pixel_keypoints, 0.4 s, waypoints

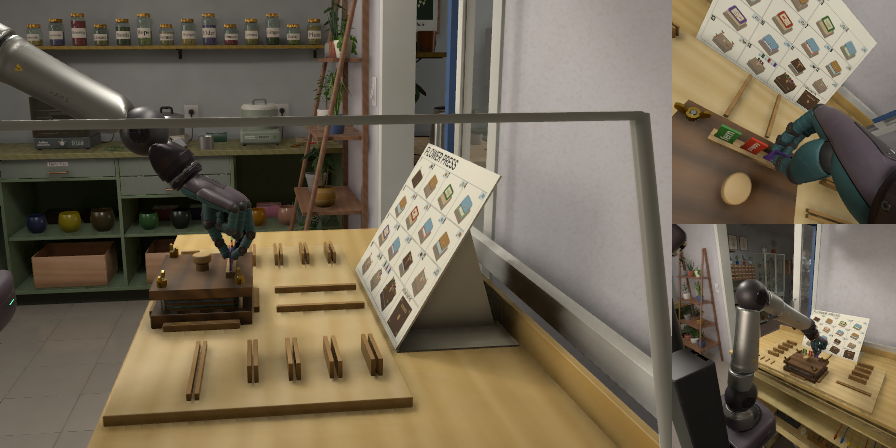R -173 44 1160, 7 97 22, 100 -7 -1, 0, tips 15 38 124, 23 51 125, 6 53 125, -10 43 56, -22 42 51. Base. Camera 427, -1 -97 -23

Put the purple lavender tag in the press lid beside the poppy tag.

R388432501385539501407536500t500490500i500513500m500511500r500498504l500499504 B500500501
